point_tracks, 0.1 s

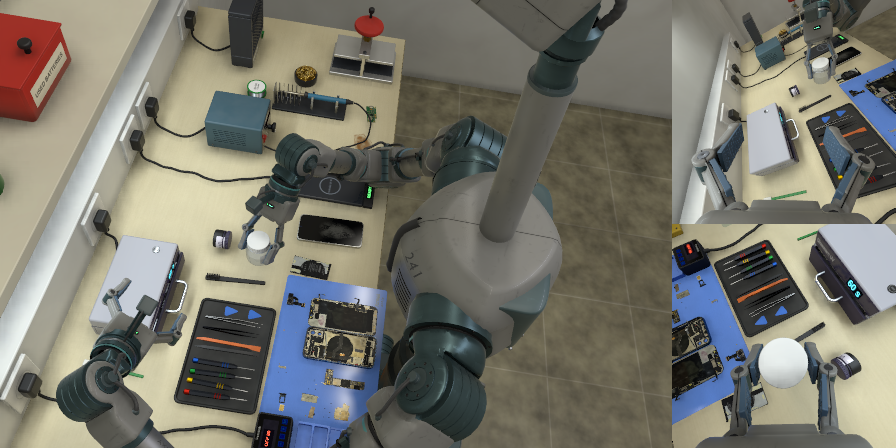R -161 53 1227, -40 85 33, -84 -49 25, 51. L -306 130 1009, 13 -44 89, 81 57 17, 96. Camera 1165, 9 -55 -83
0: (277.7, 198.2, 1.187)
1: (270.2, 257.8, 1.218)
2: (242.3, 240.5, 1.236)
10: (121.5, 344.6, 0.902)
11: (182.4, 318.7, 1.019)
12: (123.2, 281.1, 0.999)

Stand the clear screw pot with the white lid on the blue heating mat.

0: (279.2, 219.8, 1.159)
1: (273.7, 279.8, 1.191)
2: (247.1, 266.4, 1.203)
10: (121.7, 344.9, 0.902)
11: (182.5, 318.9, 1.019)
12: (123.3, 281.3, 0.999)
